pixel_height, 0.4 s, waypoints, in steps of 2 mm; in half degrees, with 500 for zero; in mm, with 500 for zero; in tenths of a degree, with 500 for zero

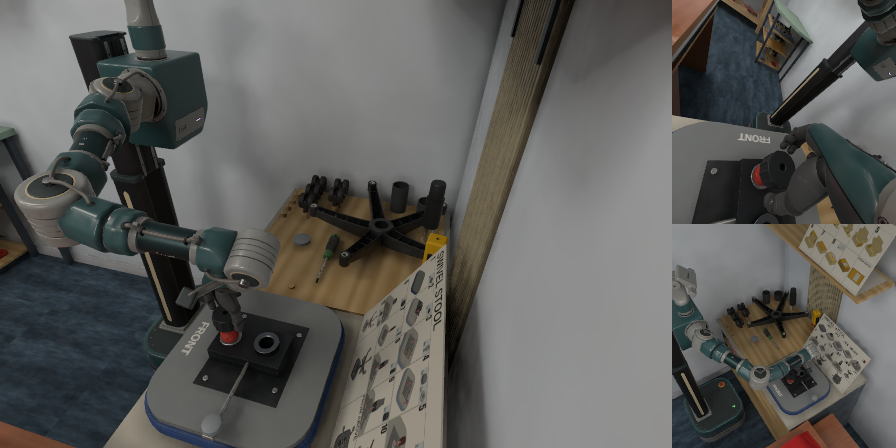R -199 552 486, 0 100 1, -71 0 71, 66, tips 15 6 124, 23 87 125, 6 88 126, -10 40 66, -22 39 59. Base. Camera 1429, 1 57 82, 100 -2 0

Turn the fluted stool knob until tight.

R226312439500500500487t500507500i500493500m500493500r500499499l500500500 B500500500
